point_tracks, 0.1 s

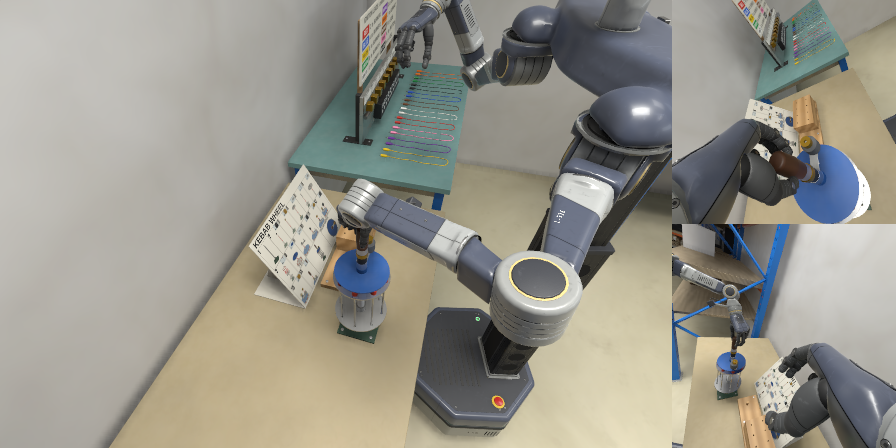R 216 -436 966, 0 94 35, -83 19 -52, 56, tips 15 11 124, 24 82 125, 7 82 126, -10 40 66, -21 39 60. L 62 29 858, 3 71 71, 6 70 -71, 28, tips 15 -25 125, 24 -68 126, 6 -67 125, -10 -40 66, -21 -39 59. Base. Camera 1753, -4 -71 -71
0: (418.0, 11.2, 0.925)
1: (424.5, 62.4, 0.986)
2: (404.3, 61.3, 0.947)
3: (0.015, 0.011, 0.124)
4: (0.024, 0.082, 0.125)
5: (0.007, 0.082, 0.126)
6: (-0.010, 0.040, 0.066)
7: (-0.021, 0.039, 0.060)
10: (361.5, 197.4, 0.773)
11: (361.8, 242.6, 0.841)
12: (359.5, 228.2, 0.875)
13: (0.015, -0.025, 0.125)
14: (0.024, -0.068, 0.126)
15: (0.006, -0.067, 0.125)
16: (-0.010, -0.040, 0.066)
17: (-0.021, -0.039, 0.059)
base: (0.000, 0.000, 0.000)

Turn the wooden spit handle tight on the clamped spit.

0: (417.8, 11.3, 0.925)
1: (424.3, 62.4, 0.986)
2: (404.1, 61.4, 0.947)
5: (0.007, 0.083, 0.126)
10: (361.3, 197.5, 0.773)
11: (359.9, 239.6, 0.848)
12: (361.0, 231.3, 0.867)
13: (0.016, -0.044, 0.120)
14: (0.022, -0.057, 0.123)
15: (0.006, -0.060, 0.122)
16: (-0.010, -0.040, 0.064)
17: (-0.021, -0.039, 0.058)
